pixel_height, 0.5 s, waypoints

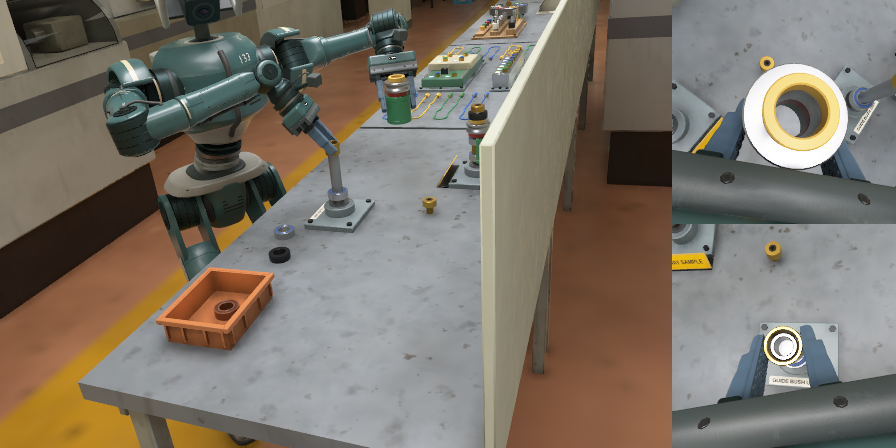R -59 441 1321, 60 79 -9, -15 1 -99, 31. L 102 394 1429, 4 79 -61, -100 0 -7, 57. Base. Camera 617, -5 43 90, 99 11 0

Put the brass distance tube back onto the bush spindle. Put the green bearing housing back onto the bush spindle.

R335176101500500500469 L397103224500500500490 B500500500
